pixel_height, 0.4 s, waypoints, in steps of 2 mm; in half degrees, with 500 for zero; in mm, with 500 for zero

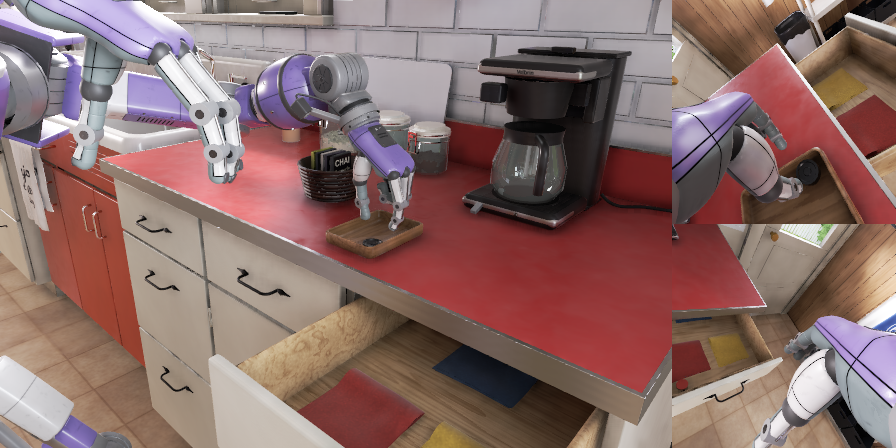R -138 105 389, 0 100 0, 99 0 -14, 96, tips 15 -12 123, 21 106 124, 4 106 125, -13 107 122. L 66 294 740, -2 100 2, -72 -3 69, 25, tips 14 -19 124, 15 -74 125, 7 -44 73, -10 -40 65. Camera 1260, 0 38 92, 100 0 0

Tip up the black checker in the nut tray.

R154156577 L376216482478500478500t500500500i500500500m499500502r500500502
